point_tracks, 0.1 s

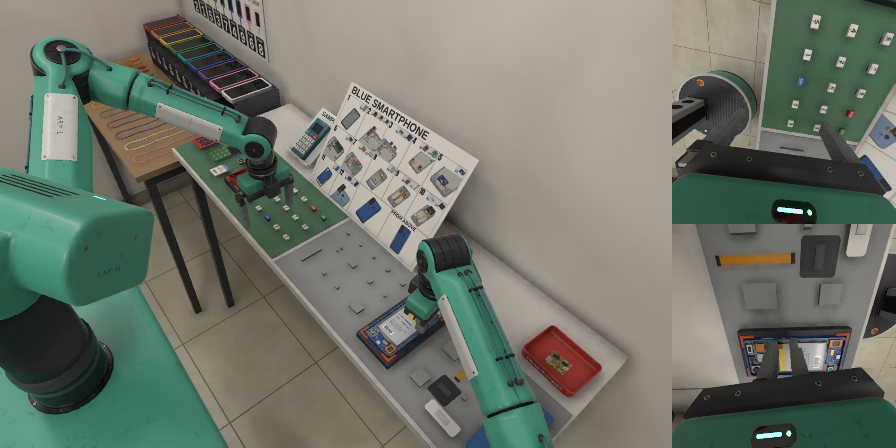R 180 200 912, -1 69 72, -69 51 -51, 17. L -163 -31 1083, -1 70 71, 79 -44 44, 110. Base. Camera 839, 1 -70 -71
0: (433.9, 286.5, 0.825)
1: (429.0, 316.0, 0.921)
2: (418.3, 327.3, 0.902)
10: (261.8, 170.9, 0.998)
11: (289.6, 198.9, 1.112)
12: (243.6, 221.8, 1.055)
base: (0.000, 0.000, 0.000)

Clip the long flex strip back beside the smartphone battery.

0: (441.2, 288.5, 0.817)
1: (434.1, 317.4, 0.914)
2: (426.1, 330.5, 0.893)
